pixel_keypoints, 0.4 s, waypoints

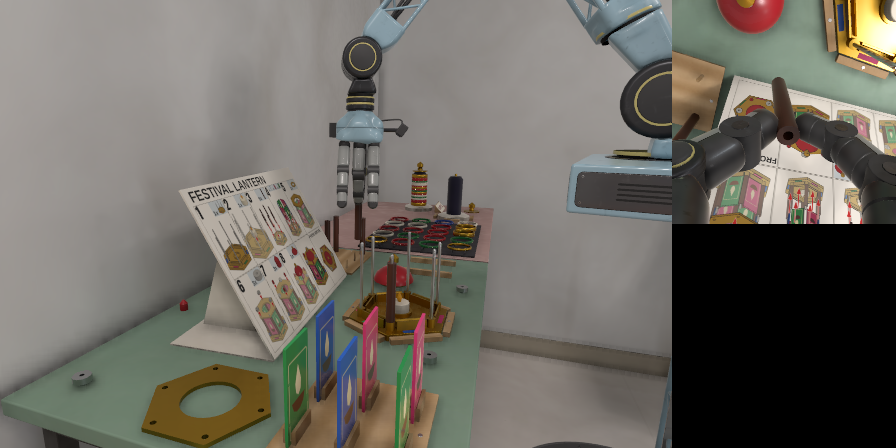R 50 -66 953, -1 98 18, -8 18 -98, 9, tips 0 -16 175, 30 99 175, 0 17 178, -30 100 175. Camera 357, 0 -98 -21

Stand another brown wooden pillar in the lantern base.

R525339366525434365524436372t500511496i500499499m500483494r500499500
